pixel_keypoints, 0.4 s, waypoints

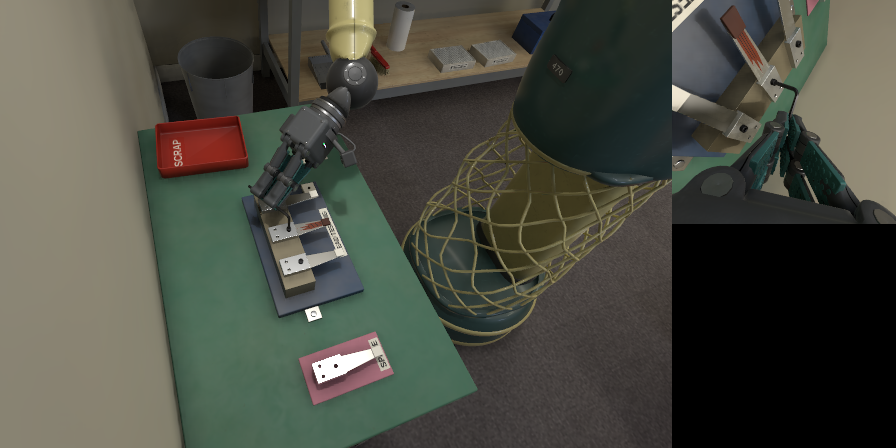R -110 -50 645, -59 80 -2, -22 -19 -96, 3. Camera 605, 11 -57 -81

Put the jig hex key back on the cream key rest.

R479339470438432471432425480
